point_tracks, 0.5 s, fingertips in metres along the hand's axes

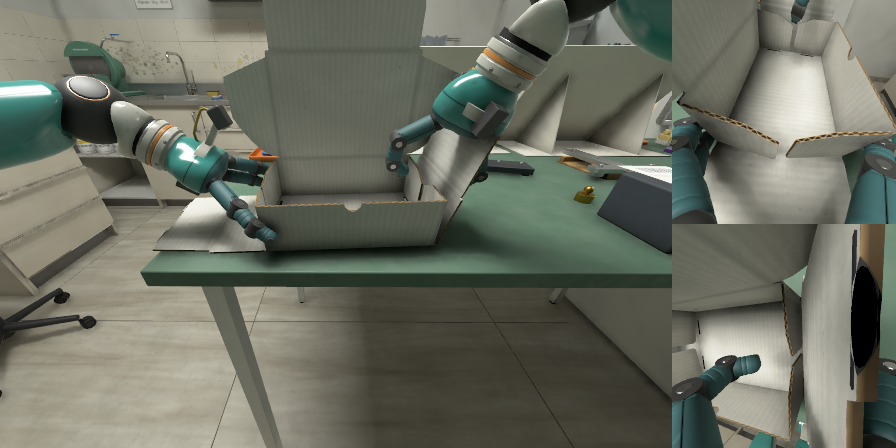R 121 -63 361, -34 61 72, 94 24 23, 44, tips 0 -31 129, 12 29 131, -12 30 131. L -88 -29 369, 82 43 37, 10 52 -85, 126, tips 0 89 137, 12 -85 140, -12 -84 141. Base. Head 0 32. Camera 202, 0 -85 -52
0: (477.7, 102.7, 0.275)
1: (397.7, 174.3, 0.354)
2: (434.7, 186.6, 0.369)
3 thumb: (0.000, -0.031, 0.129)
4 index: (0.012, 0.029, 0.131)
5 middle: (-0.012, 0.030, 0.131)
10: (195.5, 162.4, 0.324)
11: (271.6, 230.2, 0.307)
12: (281.2, 185.0, 0.431)
13 thumb: (0.000, 0.089, 0.137)
14 index: (0.012, -0.085, 0.140)
15 middle: (-0.012, -0.084, 0.141)
base: (0.000, 0.000, 0.000)
head: (0.001, 0.550)

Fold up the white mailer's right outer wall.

0: (457.6, 102.0, 0.270)
1: (385.2, 175.9, 0.354)
2: (423.0, 185.4, 0.367)
3 thumb: (0.000, -0.032, 0.130)
4 index: (0.012, 0.027, 0.130)
5 middle: (-0.012, 0.029, 0.131)
10: (196.5, 162.4, 0.325)
11: (272.8, 229.8, 0.307)
12: (281.7, 185.3, 0.431)
13 thumb: (0.000, 0.086, 0.139)
14 index: (0.012, -0.082, 0.142)
15 middle: (-0.012, -0.082, 0.142)
